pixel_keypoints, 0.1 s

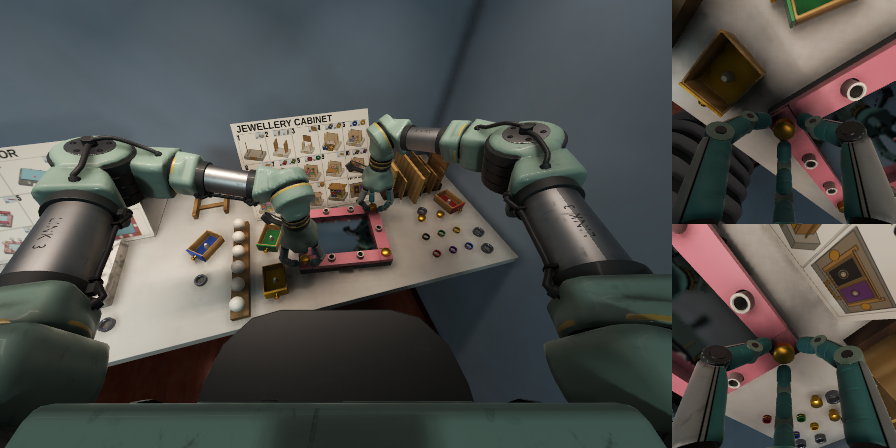R 120 -63 726, 0 64 77, 86 -40 32, 34, tips 0 -25 146, 22 13 146, -22 13 147. L -84 90 599, 0 64 77, -7 -77 64, 35, tips 0 25 147, 22 -12 146, -22 -13 146. Base. Head 0 50. Camera 1378, 0 -64 -77

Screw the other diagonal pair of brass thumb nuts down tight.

R541425500533479486538460514t500501500i500500500m500500500 L462507500462537498473561502t500500500i500500500m500500500 B500500500 E499500
